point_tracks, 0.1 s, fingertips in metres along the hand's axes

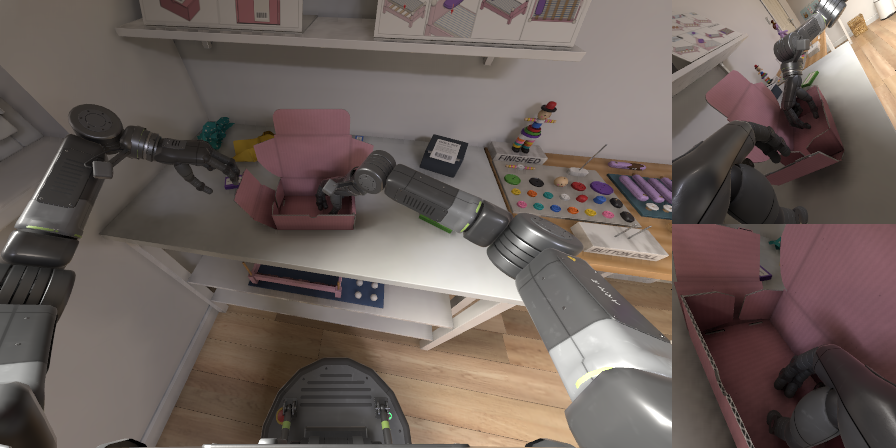R -25 -39 658, -19 69 70, -57 -66 49, 23, tips 17 30 123, 24 70 126, 7 67 122, -10 41 65, -21 39 58. L -285 -99 559, 31 52 79, -93 35 13, 60, tips 15 -10 124, 24 -84 125, 6 -84 126, -10 -40 66, -21 -39 60. Base. Head 0 46. Camera 515, 0 -61 -79
0: (334.2, 175.1, 0.575)
1: (330.7, 214.4, 0.648)
2: (322.5, 205.1, 0.669)
3 thumb: (0.017, 0.030, 0.123)
4 index: (0.024, 0.070, 0.126)
5 middle: (0.007, 0.067, 0.122)
6 ring: (-0.010, 0.041, 0.065)
7 little: (-0.021, 0.039, 0.058)
10: (178.1, 144.0, 0.464)
11: (206.1, 188.9, 0.564)
12: (233.8, 176.8, 0.554)
13 thumb: (0.015, -0.010, 0.124)
14 index: (0.024, -0.084, 0.125)
15 middle: (0.006, -0.084, 0.126)
16 ring: (-0.010, -0.040, 0.066)
17 little: (-0.021, -0.039, 0.060)
base: (0.000, 0.000, 0.000)
head: (-0.001, 0.798)

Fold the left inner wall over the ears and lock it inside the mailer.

0: (334.8, 180.5, 0.587)
1: (332.5, 219.7, 0.656)
2: (323.1, 209.2, 0.682)
3 thumb: (0.015, 0.025, 0.124)
4 index: (0.024, 0.069, 0.126)
5 middle: (0.007, 0.070, 0.125)
10: (182.2, 161.6, 0.497)
11: (211.2, 200.3, 0.598)
12: (236.1, 187.9, 0.583)
16 ring: (-0.010, -0.041, 0.066)
